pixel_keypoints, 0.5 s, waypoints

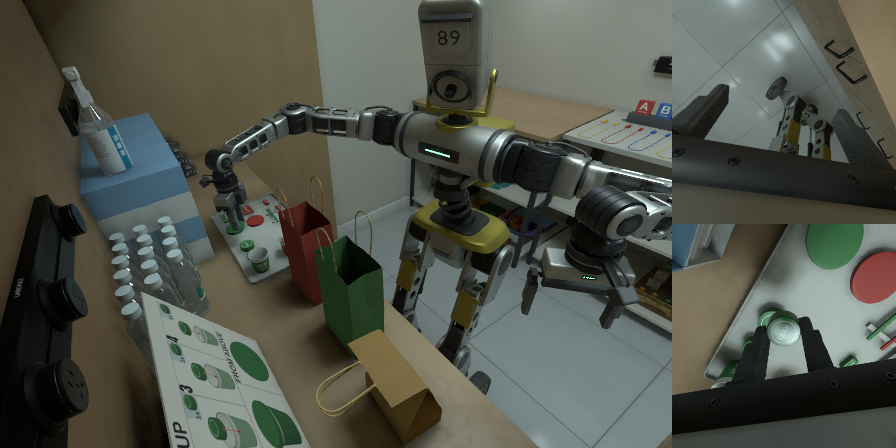R -305 -4 1074, 9 82 57, 18 -57 80, 32. L 396 154 594, 9 81 57, -95 -11 31, 110. Base. Camera 1574, -9 -81 -57

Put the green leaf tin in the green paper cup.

R404467410413527419415514415 L749553500 B500500500
